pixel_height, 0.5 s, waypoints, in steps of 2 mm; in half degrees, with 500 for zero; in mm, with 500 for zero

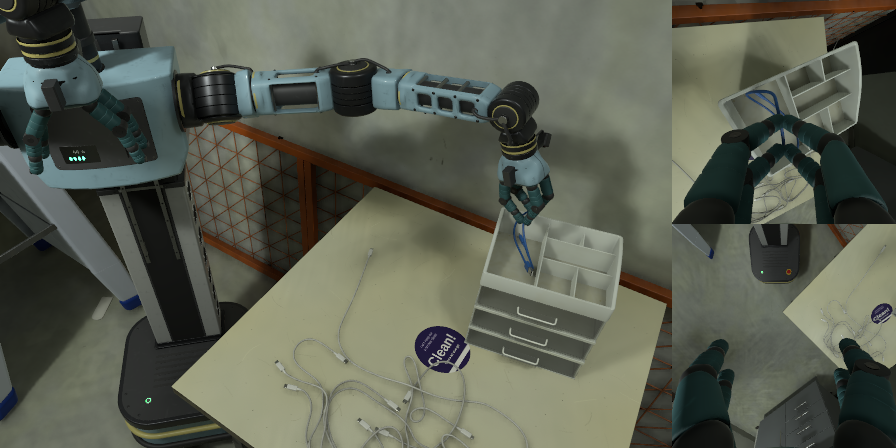R -336 393 584, 0 100 0, 98 0 18, 112, tips 19 -66 131, 19 66 131, -19 66 131, -19 -66 131. L 363 636 741, 32 94 -12, 64 -30 -70, 0, tips 19 4 132, 19 -6 133, -19 -6 132, -19 6 133. Camera 1698, 0 67 74, 100 0 0

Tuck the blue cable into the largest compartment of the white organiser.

R089151653500500500500 L527222518515545493500t500486493i500522488m500520489r500480489
